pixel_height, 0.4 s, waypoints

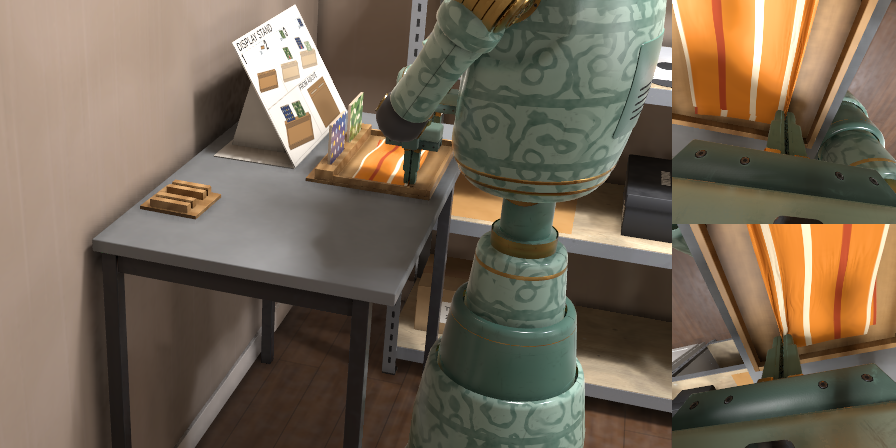R 262 769 2177, 0 100 -1, -96 0 28, 2. L 196 772 1938, -1 100 0, 96 1 -29, 2. Base. Camera 800, 2 42 91, 100 -5 0

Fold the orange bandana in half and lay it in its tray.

R432140027500500500498 L410178025500500500498 B500500500
